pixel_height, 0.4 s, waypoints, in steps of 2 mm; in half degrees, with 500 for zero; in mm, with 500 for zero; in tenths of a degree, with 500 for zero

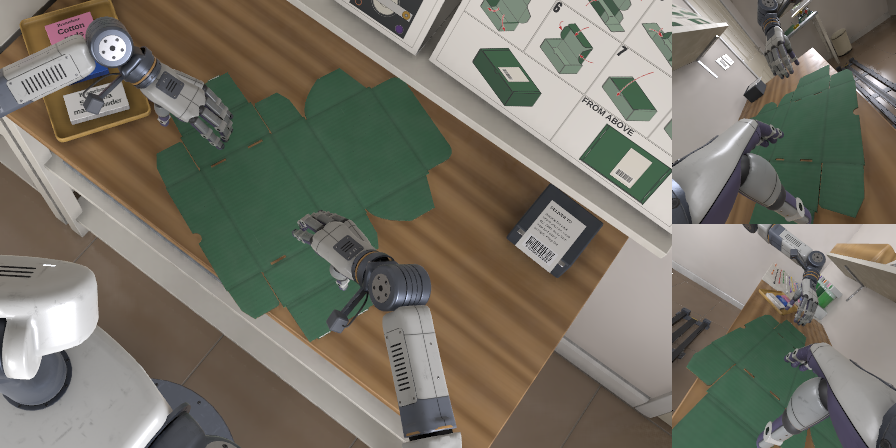R 80 1425 452, -14 98 15, -65 -21 73, 96, tips 15 -12 123, 21 106 124, 4 106 125, -13 107 122, -28 104 102. L -151 1440 687, 19 98 -9, -89 21 41, 96, tips 15 12 123, 21 -106 124, 4 -106 125, -13 -107 122, -28 -104 102. Base. Camera 2385, 7 94 34, 100 -7 0

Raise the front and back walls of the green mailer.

R341237451500500500500t500500500i500500500r500500500 L196143443500500500500 B500500500
